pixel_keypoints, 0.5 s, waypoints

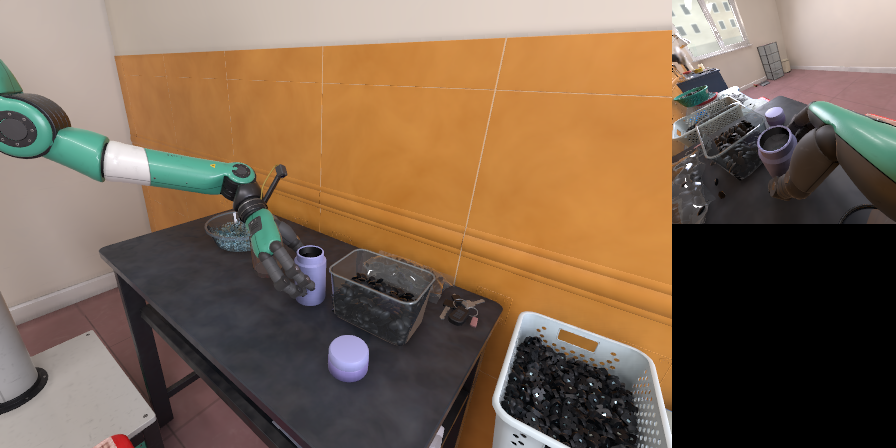R -59 103 677, 68 69 24, -7 40 -92, 66, tips 22 14 153, 30 100 155, 6 99 155. Camera 428, 3 -92 -40

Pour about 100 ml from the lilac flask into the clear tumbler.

R429513500473560486468584515t501518498i500488499m500493499
